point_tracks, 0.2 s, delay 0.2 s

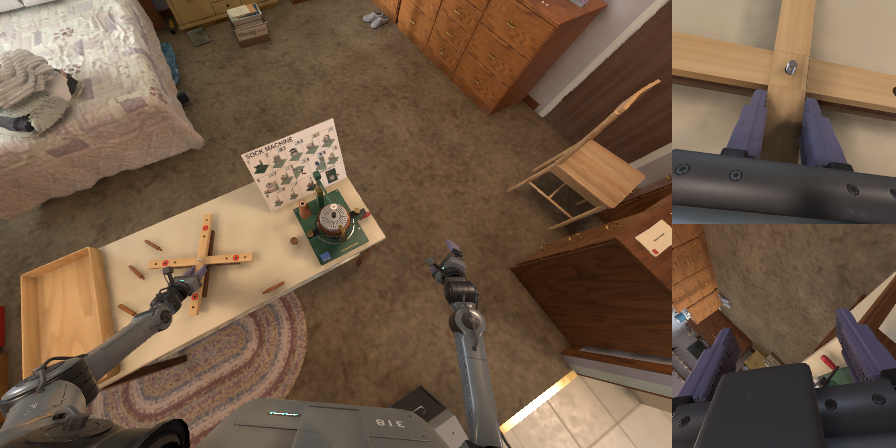R 387 111 825, 17 -41 90, -38 81 44, 94. L -580 195 952, -4 -37 93, 100 -8 2, 33. Base. Camera 1013, 0 -36 -93
0: (450.0, 273.3, 0.717)
1: (450.2, 241.3, 0.799)
2: (431.7, 264.7, 0.850)
10: (180.8, 287.1, 0.840)
11: (204.0, 268.7, 0.952)
12: (191.3, 269.7, 0.951)
base: (0.000, 0.000, 0.000)

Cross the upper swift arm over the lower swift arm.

0: (449.9, 273.3, 0.717)
1: (450.1, 241.3, 0.800)
2: (431.7, 264.6, 0.850)
10: (182.0, 287.8, 0.844)
11: (200.5, 269.2, 0.955)
12: (195.7, 269.5, 0.954)
